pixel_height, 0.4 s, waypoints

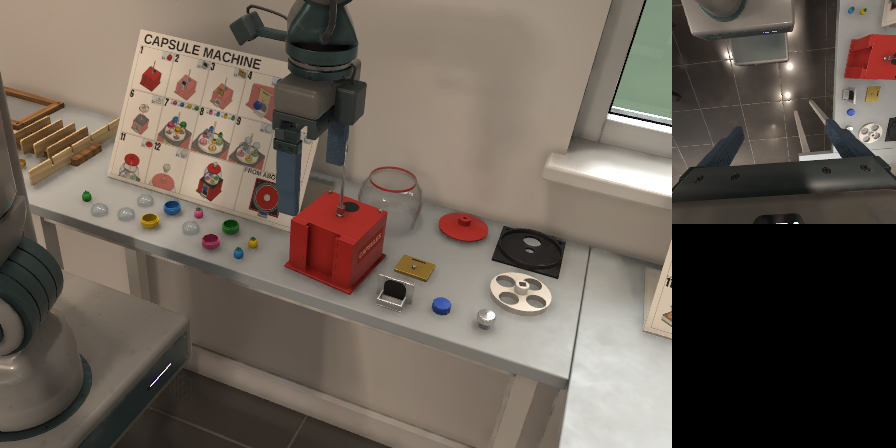R 2 364 629, 0 100 0, 40 0 92, 110. Base. Camera 718, 4 56 83, 100 -7 0

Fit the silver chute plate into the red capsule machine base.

R313176353500500500500 B438499528
